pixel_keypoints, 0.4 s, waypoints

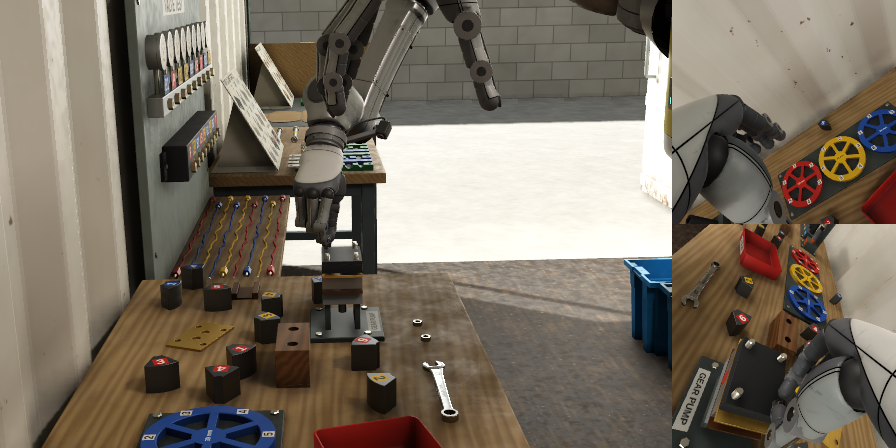R -15 28 1374, 0 97 24, -24 24 -94, 0, tips 18 38 123, 19 61 122, 7 47 71, -11 45 64. L 62 -104 727, 2 97 25, 100 -2 1, 104, tips 9 10 133, 25 -112 135, 6 -113 135, -11 -113 131. Base. Camera 1349, -2 -97 -25

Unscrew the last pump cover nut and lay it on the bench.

R486413501485527499492531502t501513495i501494497m500501498r500501498 L574107500 B500500500
